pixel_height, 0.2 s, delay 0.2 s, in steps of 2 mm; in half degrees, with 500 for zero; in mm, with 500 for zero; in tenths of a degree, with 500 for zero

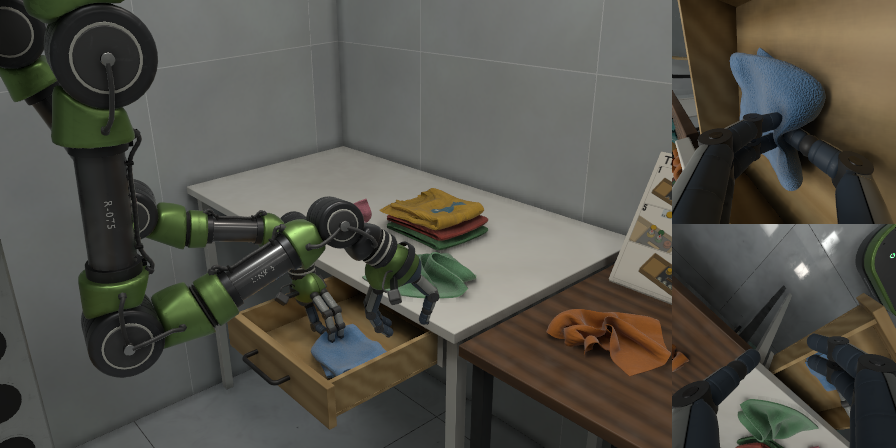R 88 597 992, 18 97 17, -98 18 -2, 46, tips 0 -32 146, 12 31 147, -12 31 147. L -45 770 1232, 43 70 -57, -43 71 56, 1, tips 0 8 142, 12 -9 145, -12 -11 146. Base. Camera 1479, -2 38 92, 100 5 0

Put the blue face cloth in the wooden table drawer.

R380317429494485493509t500496500i500505500m500505500 L335333355501500501499t500484492i500515494m500516493 B500500500
